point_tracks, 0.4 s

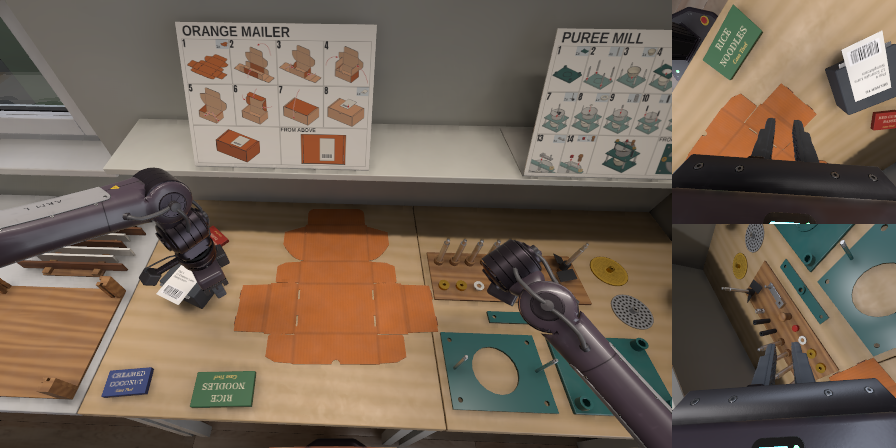R 381 115 677, 51 24 83, -47 88 4, 19. L -262 140 709, 0 63 78, -58 -63 51, 22. Base. Head 0 51. Camera 851, 0 -63 -78
0: (512.4, 271.2, 0.577)
1: (519.9, 269.5, 0.676)
2: (510.9, 285.5, 0.678)
10: (198.8, 256.4, 0.616)
11: (213.0, 279.4, 0.720)
12: (220.3, 293.1, 0.698)
base: (0.000, 0.000, 0.000)
head: (0.002, 0.889)

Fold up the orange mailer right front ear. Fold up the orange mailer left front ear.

0: (500.3, 285.0, 0.565)
1: (508.1, 274.2, 0.665)
2: (505.9, 283.7, 0.666)
10: (201.9, 258.5, 0.610)
11: (218.8, 284.4, 0.709)
12: (220.0, 292.2, 0.697)
head: (0.004, 0.891)
